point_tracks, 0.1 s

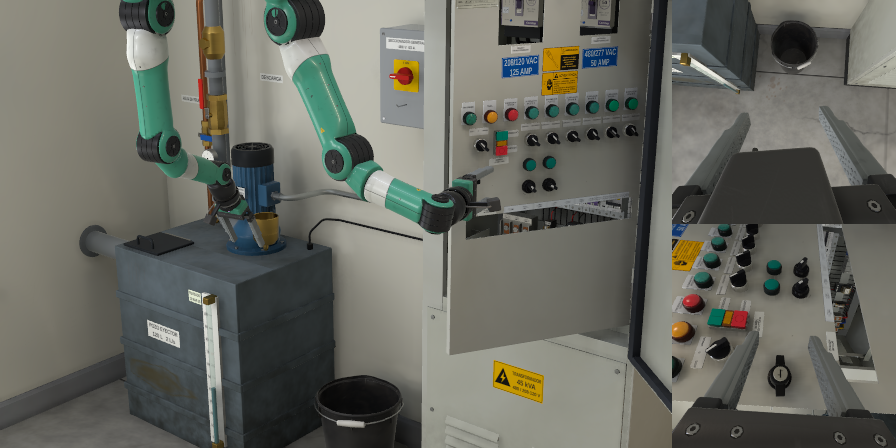R 323 -82 2129, 53 -26 81, 2 95 30, 57. L -241 43 2710, 27 71 65, 85 14 -50, 80. Base. Camera 1769, -2 -95 -30
0: (462.7, 198.2, 2.032)
1: (487.1, 167.1, 2.118)
2: (486.0, 202.0, 2.141)
10: (231.3, 206.8, 2.632)
11: (261.1, 241.4, 2.685)
12: (231.3, 236.0, 2.735)
base: (0.000, 0.000, 0.000)

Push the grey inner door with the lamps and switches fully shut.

0: (454.6, 193.8, 2.061)
1: (476.1, 164.4, 2.151)
2: (475.3, 196.1, 2.172)
10: (231.2, 206.8, 2.632)
11: (261.0, 241.4, 2.685)
12: (231.2, 235.9, 2.735)
